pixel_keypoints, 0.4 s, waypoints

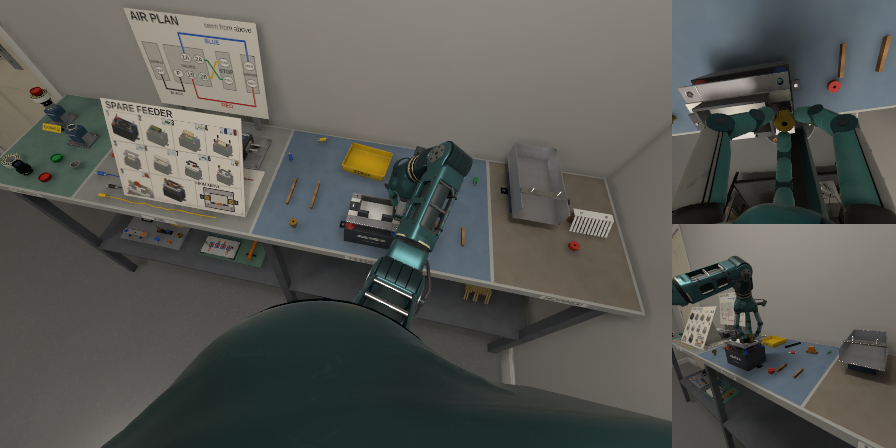R 174 -43 820, 1 52 85, 63 66 -41, 29, tips 0 -23 152, 20 12 153, -20 11 152. Base. Camera 1688, 0 -52 -86

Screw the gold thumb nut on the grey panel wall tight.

R573431500557473489571474512t500507501i494496500m504498501 B500500500
